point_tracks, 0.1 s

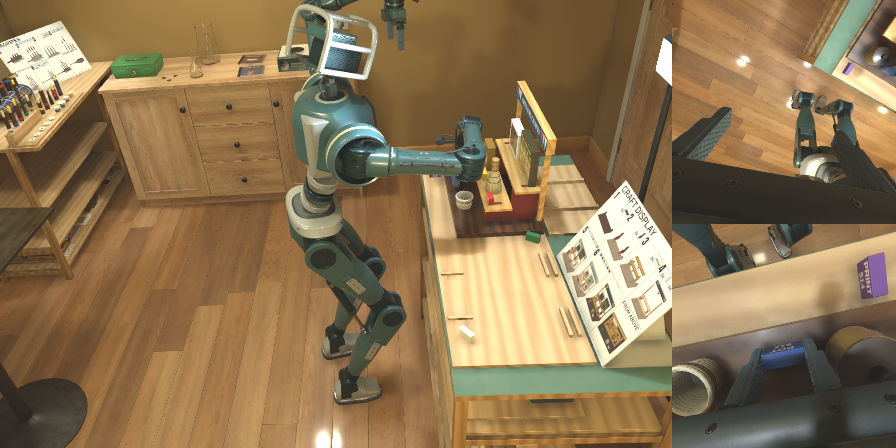R 413 -154 2049, -12 80 59, 3 -59 80, 41. L 210 -645 2085, 9 80 59, 21 57 -80, 110. Base. Camera 2014, -9 -80 -59
0: (463.0, 148.5, 1.978)
1: (455.6, 183.4, 2.024)
2: (453.2, 174.0, 2.073)
10: (393.7, 5.3, 2.014)
11: (400.2, 46.0, 2.033)
12: (389.3, 34.2, 2.137)
base: (0.000, 0.000, 0.000)

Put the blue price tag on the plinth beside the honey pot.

0: (463.3, 150.3, 1.981)
1: (455.5, 184.6, 2.031)
2: (453.5, 175.9, 2.075)
